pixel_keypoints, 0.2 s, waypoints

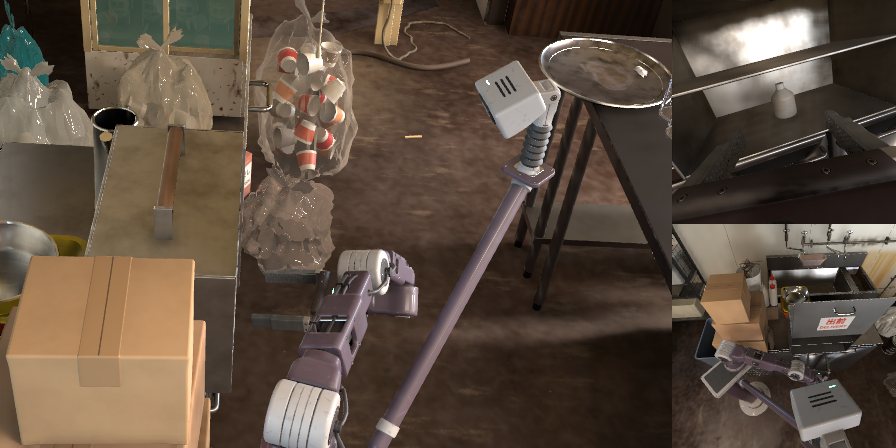R -131 137 1798, -99 -3 16, 15 -61 78, 110. Camera 1300, 10 -78 -62

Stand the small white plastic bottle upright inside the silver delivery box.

R494612500423644500437574500
